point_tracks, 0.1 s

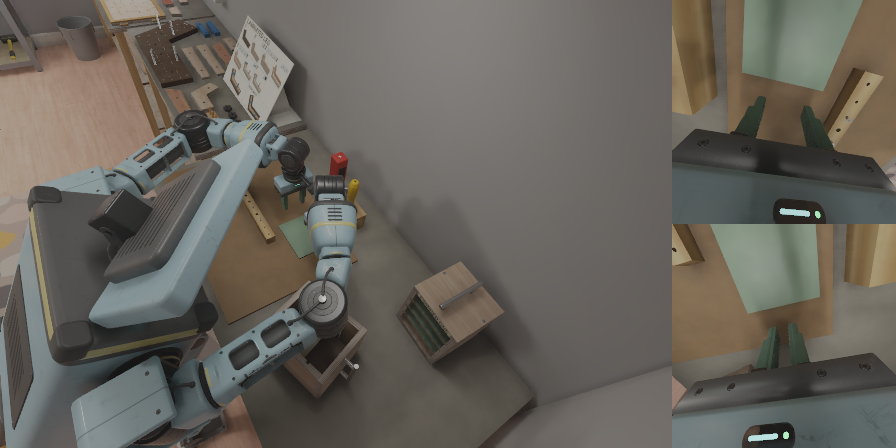R -39 38 1026, -11 60 79, 84 -37 40, 14. L -138 -71 1124, -10 60 79, -84 38 -39, 50. Base. Camera 944, 11 -60 -79
0: (325.2, 210.3, 0.931)
1: (316.8, 238.0, 1.019)
2: (326.7, 233.5, 1.033)
10: (292.9, 175.1, 1.028)
11: (282.9, 205.1, 1.110)
12: (302.1, 197.5, 1.137)
base: (0.000, 0.000, 0.000)

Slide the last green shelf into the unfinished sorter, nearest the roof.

0: (324.7, 214.3, 0.945)
1: (316.5, 241.2, 1.033)
2: (326.2, 236.8, 1.047)
10: (292.9, 175.1, 1.028)
11: (282.9, 205.1, 1.109)
12: (302.2, 197.5, 1.137)
